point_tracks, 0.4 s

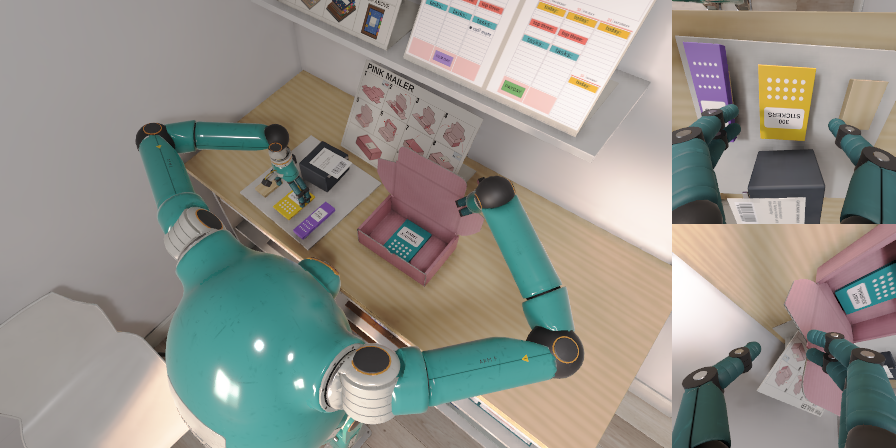R 354 -55 1116, 20 1 98, -93 32 19, 50, tips 0 -34 145, 12 33 147, -12 33 147. L -136 -99 1409, 10 54 83, -72 -54 44, 100, tips 0 59 146, 12 -57 147, -12 -57 147. Base. Camera 1190, -9 -54 -84
0: (486.8, 197.3, 0.999)
1: (495.4, 195.6, 1.110)
2: (466.7, 205.2, 1.123)
3: (0.000, -0.034, 0.145)
4: (0.012, 0.033, 0.147)
5: (-0.012, 0.033, 0.147)
10: (283.0, 165.1, 1.309)
11: (277.6, 180.6, 1.435)
12: (303.9, 200.7, 1.383)
13: (0.000, 0.059, 0.146)
14: (0.012, -0.057, 0.147)
15: (-0.012, -0.057, 0.147)
base: (0.000, 0.000, 0.000)

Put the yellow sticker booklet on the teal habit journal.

0: (486.7, 197.2, 0.999)
1: (495.4, 195.5, 1.110)
2: (466.6, 205.2, 1.123)
3: (0.000, -0.035, 0.145)
10: (283.5, 168.9, 1.323)
11: (279.2, 184.8, 1.447)
12: (303.0, 203.2, 1.399)
13: (0.000, 0.053, 0.146)
14: (0.012, -0.053, 0.147)
15: (-0.012, -0.053, 0.147)
